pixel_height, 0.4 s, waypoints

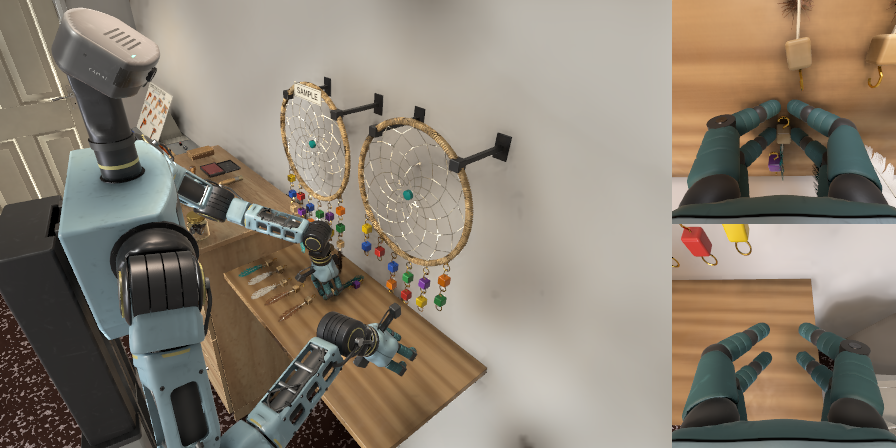R 132 714 602, 57 70 42, 60 0 -80, 29, tips 19 -22 131, 19 23 131, -19 22 131, -19 -22 131. L -28 856 949, 12 99 8, -56 1 83, 6, tips 19 11 129, 19 -11 128, -19 -15 131, -19 15 131. Base. Camera 874, 0 54 84, 100 1 0

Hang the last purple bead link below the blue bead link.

R398350160500500500501i500501500m500499500r500500500 L340302019500522500494t500476486i500533477m500540472r500459472 B500500500
